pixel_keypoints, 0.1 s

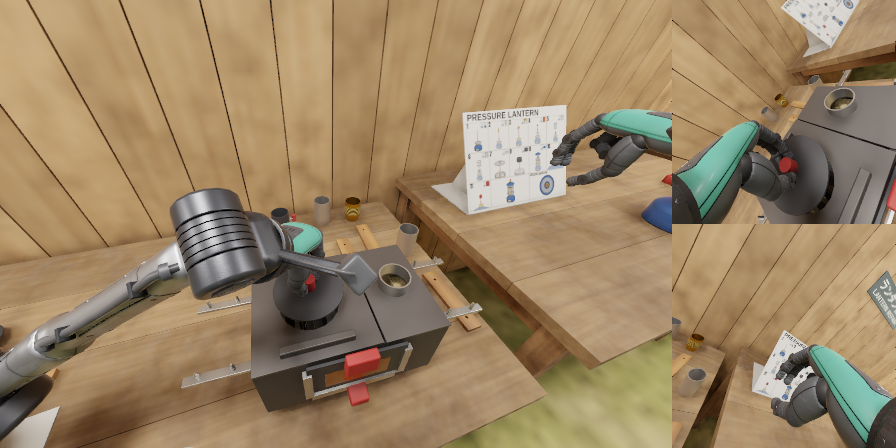R 389 -92 405, -5 42 91, -5 -91 42, 26, tips 14 26 124, 24 67 126, 7 67 125, -10 40 66, -21 39 60. L -45 88 384, -1 72 69, -26 67 -70, 13, tips 14 -29 124, 24 -58 126, 7 -55 125, -10 -43 56, -22 -42 51. Base. Head -3 23. Camera 537, 1 -79 -61

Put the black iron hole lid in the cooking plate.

R821324498738436496725398501t500500500i500500500m500500500r500500500l500500499 L463502501469590513473575489t502479493i497514494m499508496r500500500l501501500 B500500500
